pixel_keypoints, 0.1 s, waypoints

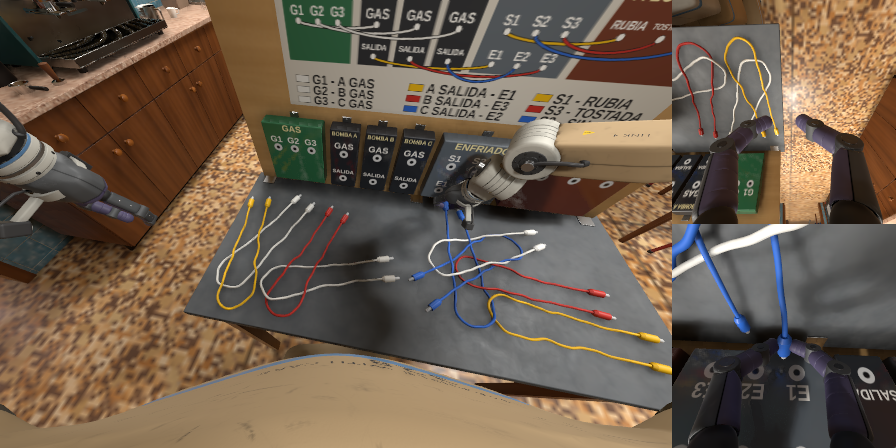R 324 -53 655, 7 15 99, -99 -13 9, 10, tips 0 -13 146, 0 13 146. L -363 -10 406, 4 41 91, -99 -14 10, 27, tips 0 22 146, 0 -22 147. Base. Head 0 54. Camera 568, 0 -58 -81

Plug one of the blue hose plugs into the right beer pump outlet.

R611452441596472452589471451t500524487i500466480 L224432500288487501313493500t500501500i500500499 B500500500 E496496
